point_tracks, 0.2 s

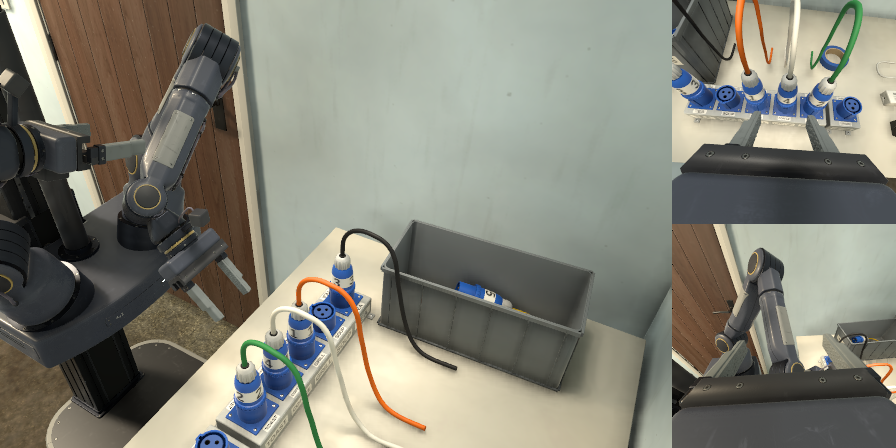R -342 -128 803, 48 -24 84, 87 27 -42, 110. L -187 134 939, 62 77 14, -50 53 -68, 65. Base. Camera 878, 0 -79 -61
0: (30.7, 147.1, 0.702)
1: (78.9, 129.0, 0.830)
2: (138.2, 146.9, 0.776)
10: (183.9, 247.3, 0.922)
11: (213.1, 315.1, 0.910)
12: (244.0, 284.7, 0.968)
base: (0.000, 0.000, 0.000)

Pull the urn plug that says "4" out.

0: (30.6, 147.0, 0.702)
1: (78.8, 129.0, 0.831)
2: (138.1, 146.9, 0.776)
10: (181.0, 250.6, 0.920)
11: (210.2, 318.4, 0.908)
12: (241.2, 288.2, 0.965)
